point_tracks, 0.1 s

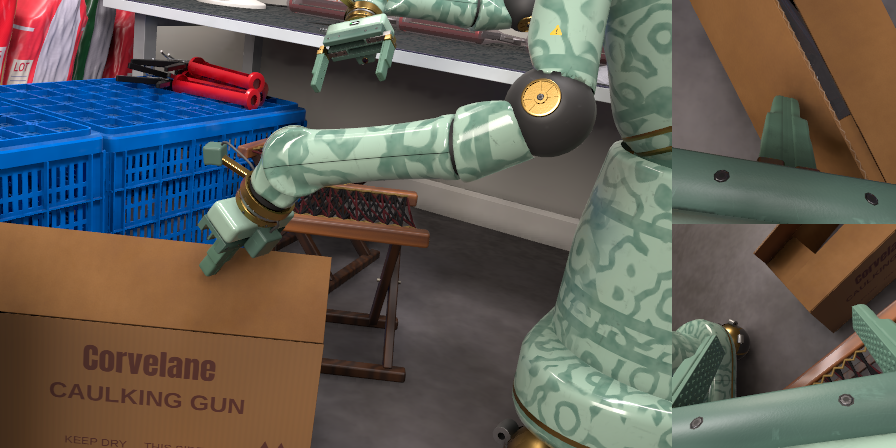R 21 -244 1347, -20 82 -54, -89 8 45, 110. L -162 53 1053, -56 61 57, 59 -19 78, 0. Camera 725, 12 -94 -31
0: (360.5, 27.3, 1.411)
1: (383.0, 70.4, 1.318)
2: (313.4, 83.2, 1.377)
10: (256.7, 206.5, 0.985)
11: (216.0, 261.8, 1.060)
12: (205.1, 265.2, 1.045)

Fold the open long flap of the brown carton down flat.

0: (360.6, 27.4, 1.412)
1: (383.1, 70.4, 1.318)
2: (313.5, 83.2, 1.377)
10: (254.6, 214.2, 1.012)
11: (217.9, 266.8, 1.091)
12: (206.4, 270.0, 1.076)
